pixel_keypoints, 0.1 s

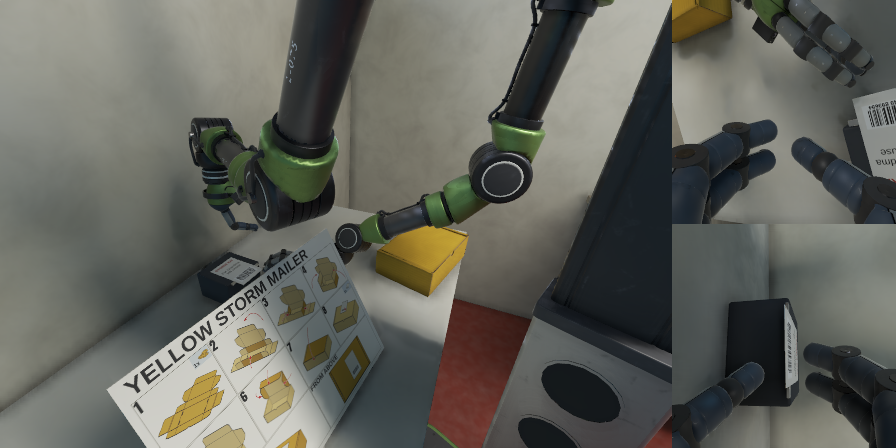R -166 128 818, -99 14 3, -14 -87 -48, 28, tips 0 -23 145, 12 22 147, -12 22 147. L -203 -5 809, 49 60 63, -66 73 -18, 10, tips 0 14 146, 12 -13 147, -12 -13 146. Base. Camera 582, 0 -88 -48

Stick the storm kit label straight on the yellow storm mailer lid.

R476563499432585501427559497t500500500i500500500m500500500 L387449500415504499426487501t500500500i500500499m500500500 B500500500
